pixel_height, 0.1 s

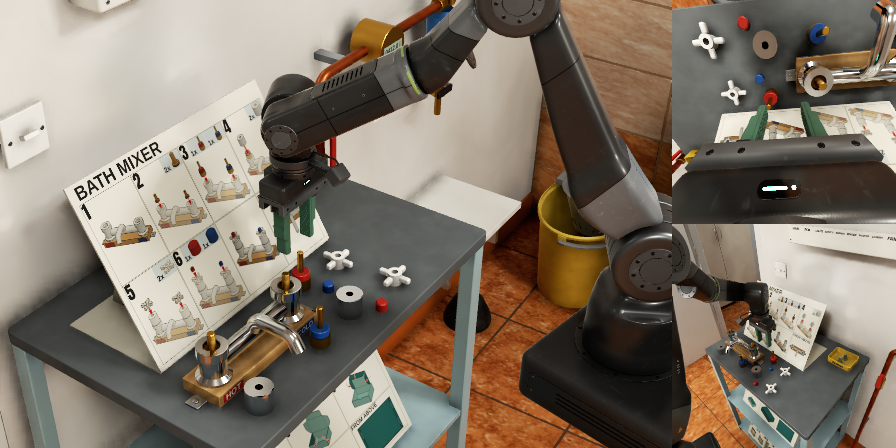R -64 922 1331, 0 100 0, -58 0 -82, 47. Base. Camera 1046, 0 56 83, 100 0 0

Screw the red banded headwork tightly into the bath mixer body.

R298236104500500500503 B500500500
